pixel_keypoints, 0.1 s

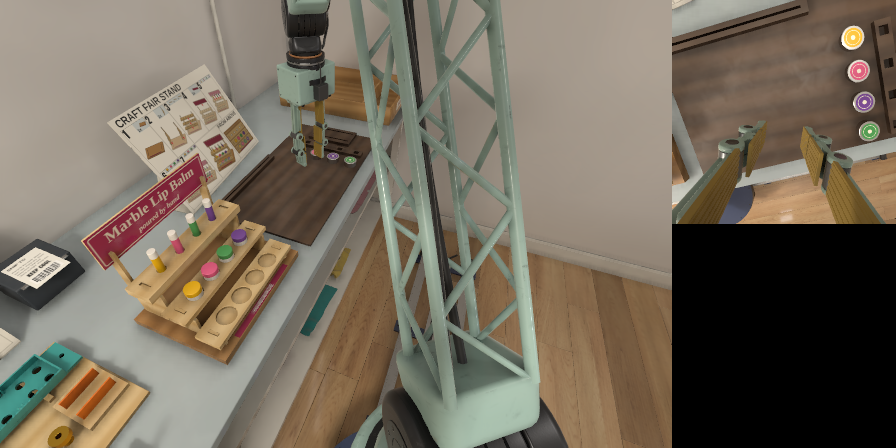R -73 -204 942, -1 73 68, 71 -48 52, 53. Base. Head -38 44. Camera 1443, 0 -72 -70

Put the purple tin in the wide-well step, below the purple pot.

R482327550474390550493377545 B500500500
